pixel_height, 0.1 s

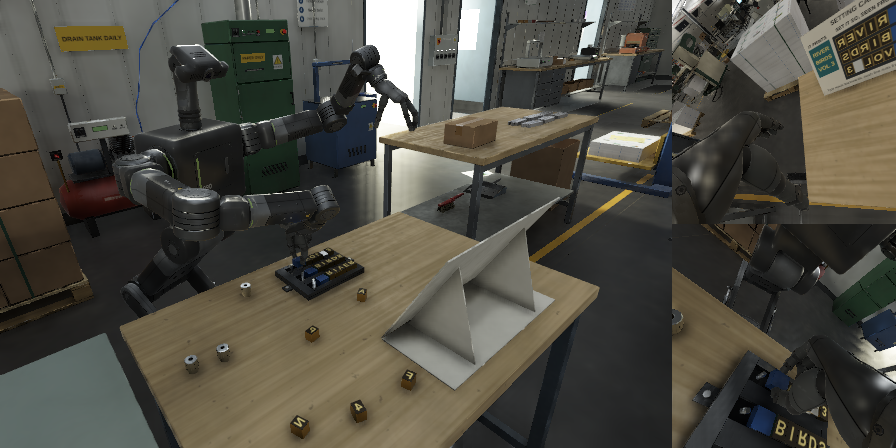R -127 566 990, -1 100 0, -64 -1 77, 11, tips 15 29 124, 15 64 125, 7 44 63, -10 42 56, -22 42 51. L 172 256 1259, 0 100 0, -88 0 48, 96, tips 15 12 123, 21 -106 124, 4 -106 125, -13 -107 122, -28 -104 102. Base. Camera 612, -2 42 91, 100 4 0

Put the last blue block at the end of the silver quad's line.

R298259037500500500489t502515496i502486496m500500500r500500500l500500500 L393125356
